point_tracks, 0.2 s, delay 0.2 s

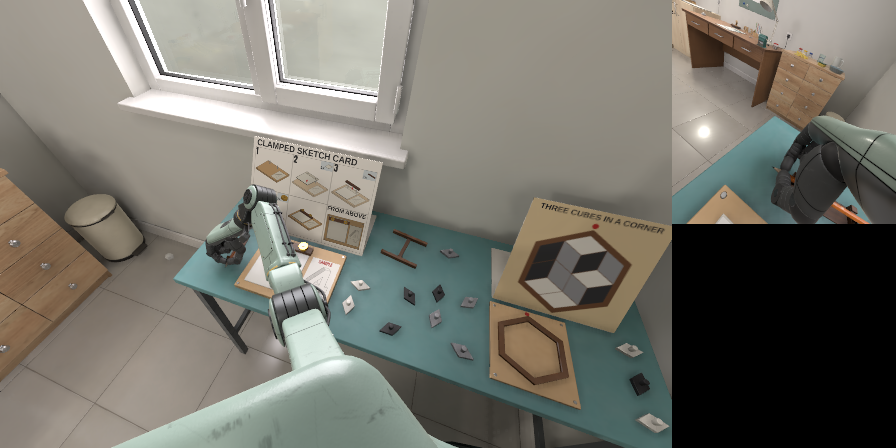R -335 121 877, -4 83 56, -99 -12 10, 0, tips 24 45 129, 25 64 131, 8 54 76, -13 52 67. Base. Head 68 48. Camera 1500, 0 -67 -74
0: (219.9, 230.6, 0.810)
1: (230.2, 262.4, 0.876)
2: (224.1, 261.6, 0.878)
3: (0.024, 0.045, 0.129)
4: (0.025, 0.064, 0.131)
5: (0.008, 0.054, 0.076)
6: (-0.013, 0.052, 0.067)
base: (0.000, 0.000, 0.000)
head: (1.188, 0.838)

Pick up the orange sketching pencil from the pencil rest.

0: (220.5, 232.5, 0.814)
1: (230.7, 263.9, 0.881)
2: (224.7, 263.1, 0.883)
3: (0.024, 0.044, 0.129)
4: (0.024, 0.064, 0.131)
